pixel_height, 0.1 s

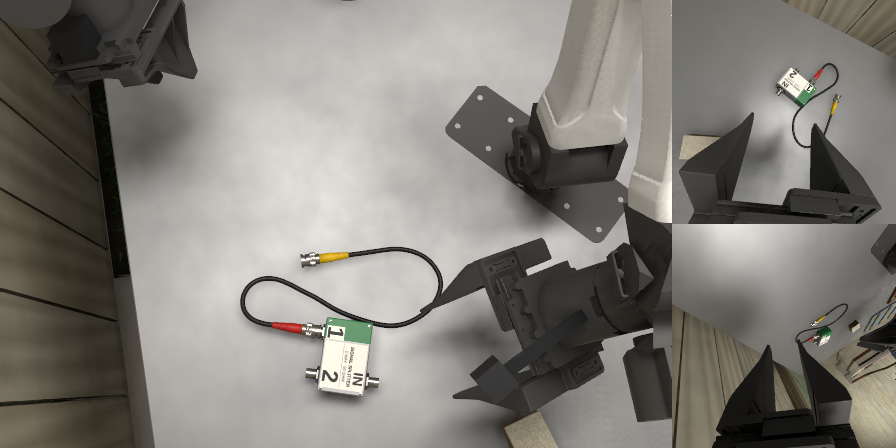R -150 658 279, 31 82 -47, 93 -36 -2, 34. L 97 672 27, -58 80 -16, -34 -7 94, 75. Camera 776, 0 98 20, 100 0 0

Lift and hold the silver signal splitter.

R178078121510509492501 L425351096498516499500
